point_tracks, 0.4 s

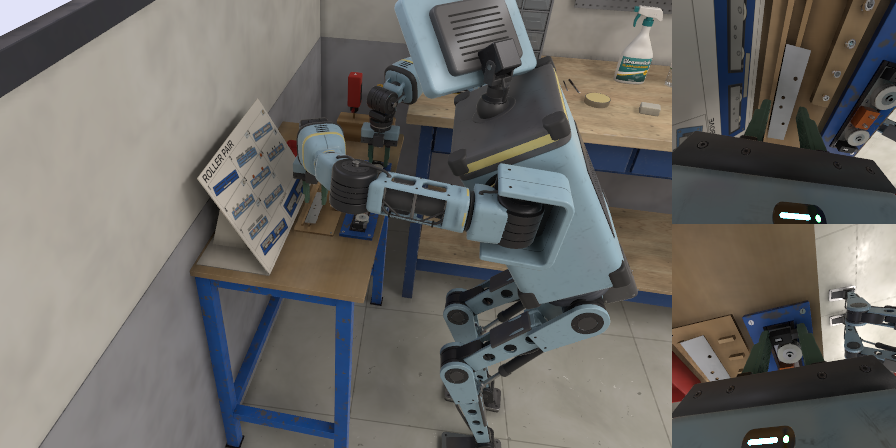R 132 -195 1768, -1 79 61, 98 14 -16, 36. L -57 -71 1574, -1 79 61, 98 13 -16, 37. Base. Camera 951, 1 -79 -61
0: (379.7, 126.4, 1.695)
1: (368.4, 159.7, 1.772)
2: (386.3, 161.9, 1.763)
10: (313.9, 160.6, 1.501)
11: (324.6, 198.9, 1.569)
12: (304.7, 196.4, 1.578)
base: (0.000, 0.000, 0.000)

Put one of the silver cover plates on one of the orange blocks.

0: (379.7, 126.4, 1.695)
1: (366.1, 159.4, 1.774)
2: (388.7, 162.2, 1.762)
